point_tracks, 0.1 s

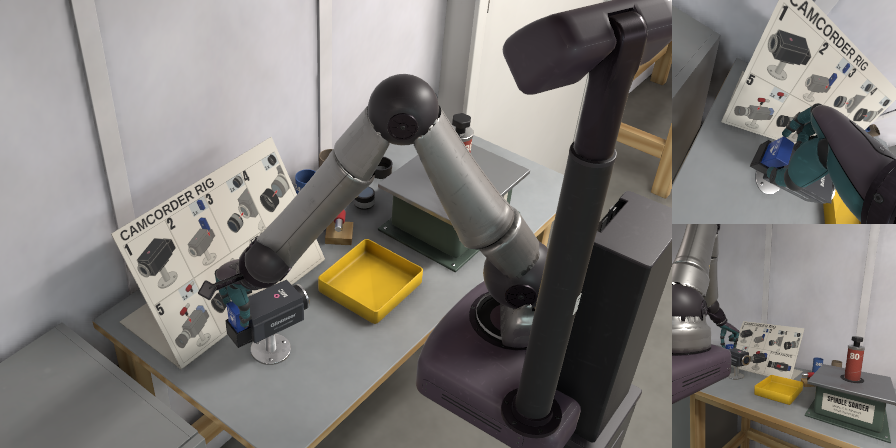R -186 159 1594, -1 76 65, -56 -54 63, 33, tips 15 14 124, 15 80 125, 6 43 70, -10 40 61, -22 40 54. Camera 1298, 0 -77 -64
0: (229.3, 261.3, 1.516)
1: (241.2, 317.5, 1.577)
2: (227.3, 300.4, 1.610)
3: (0.015, 0.014, 0.124)
4: (0.015, 0.080, 0.125)
5: (0.006, 0.043, 0.070)
6: (-0.010, 0.040, 0.061)
7: (-0.022, 0.040, 0.054)

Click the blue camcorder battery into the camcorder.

0: (229.3, 261.2, 1.516)
1: (241.1, 317.4, 1.577)
2: (227.3, 300.4, 1.610)
3: (0.015, 0.015, 0.124)
5: (0.006, 0.043, 0.074)
6: (-0.010, 0.041, 0.062)
7: (-0.021, 0.039, 0.058)
